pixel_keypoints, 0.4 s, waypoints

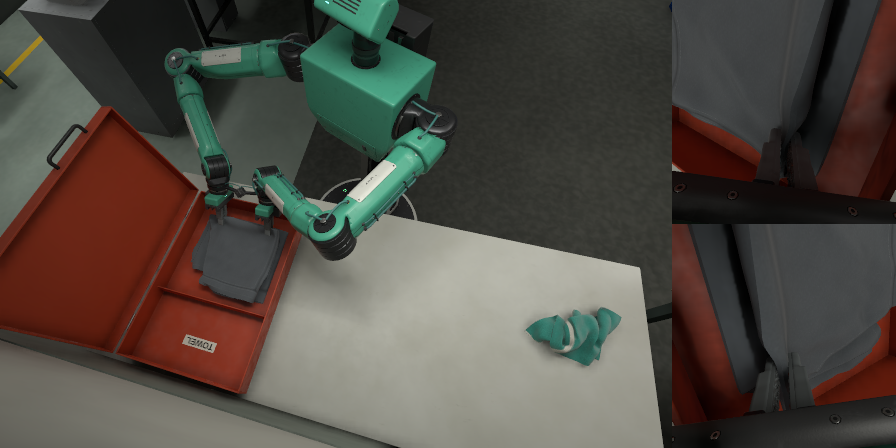R -407 -14 1232, -9 82 57, -24 54 -81, 10. L -236 24 1206, -10 82 56, 25 -53 81, 8. Base. Camera 1944, -4 -45 -89

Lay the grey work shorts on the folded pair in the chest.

R384450505389492502386495509 L433466505434507501432511508 B500500500
